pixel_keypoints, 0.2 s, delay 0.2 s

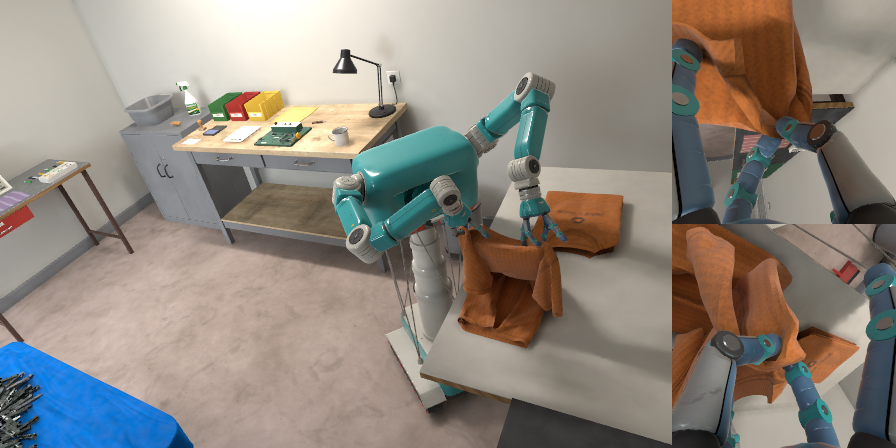R 401 15 1514, 45 49 74, 51 -83 24, 0, tips 0 -10 121, 75 0 122, 0 2 124, -75 0 122. L 591 50 1388, 24 97 -2, 92 -22 33, 0, tips 0 1 122, 76 0 122, 0 -12 123, -83 0 119. Base. Camera 2000, -23 -81 -54

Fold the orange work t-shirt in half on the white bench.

R622473501630506501632498502t500526480i501500500m500462458r500500500 L698458508712516508707518507t500473476i501500500m500538466r498500498 B501502481
